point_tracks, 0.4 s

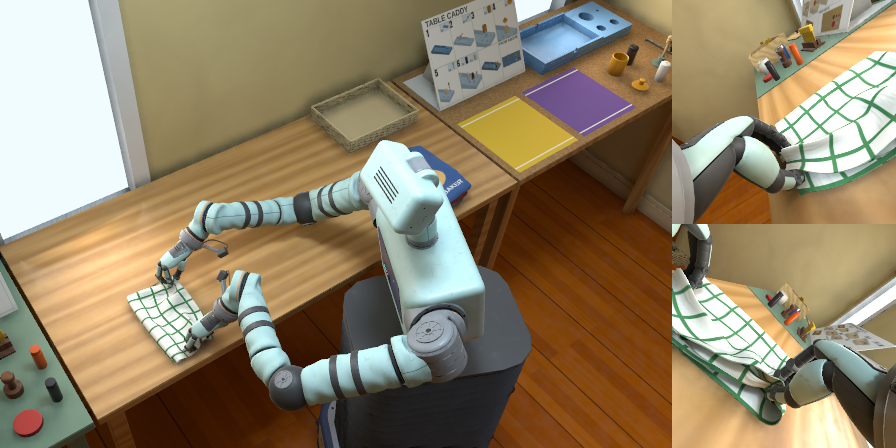R -422 146 1821, -27 76 59, -76 22 -62, 2, tips 14 26 106, 22 39 104, 4 42 106. L -327 278 1733, -24 56 80, 73 -44 53, 30, tips 13 -18 104, 18 -60 105, 4 -62 105. Base. Camera 1491, 6 -68 -73
0: (174.1, 245.7, 1.750)
1: (171.7, 279.8, 1.828)
2: (163.9, 282.1, 1.814)
3: (0.014, 0.026, 0.106)
4: (0.022, 0.039, 0.104)
5: (0.004, 0.042, 0.106)
10: (203.5, 316.1, 1.638)
11: (207.4, 333.4, 1.746)
12: (190.1, 344.3, 1.720)
13: (0.013, -0.018, 0.104)
14: (0.018, -0.060, 0.105)
15: (0.004, -0.062, 0.105)
base: (0.000, 0.000, 0.000)

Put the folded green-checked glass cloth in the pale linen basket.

0: (174.1, 245.7, 1.750)
1: (171.3, 279.9, 1.827)
2: (164.2, 282.0, 1.815)
3: (0.014, 0.048, 0.099)
4: (0.017, 0.030, 0.101)
5: (0.004, 0.036, 0.102)
10: (202.4, 317.0, 1.637)
11: (214.5, 329.1, 1.758)
12: (180.7, 350.5, 1.707)
13: (0.013, 0.008, 0.104)
14: (0.018, -0.082, 0.106)
15: (0.004, -0.086, 0.104)
